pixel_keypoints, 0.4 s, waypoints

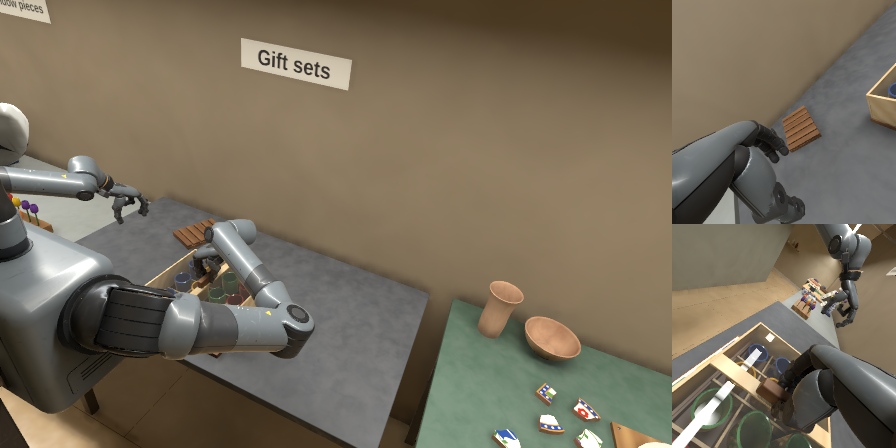R -390 161 1152, -14 84 52, -91 -32 27, 11, tips 17 33 123, 25 60 124, 6 60 125, -14 43 56. L -689 -28 1280, -13 83 54, -56 39 -73, 60, tips 16 -8 123, 27 -85 124, 6 -85 124, -13 -40 66. Base. Camera 1737, 12 -84 -53

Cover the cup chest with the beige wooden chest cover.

R370527497377579496366572498t500494500i501505500m500506500r500500500 L290439500286492503306481497t500500500i500500500m500500500r500500499 B500500500
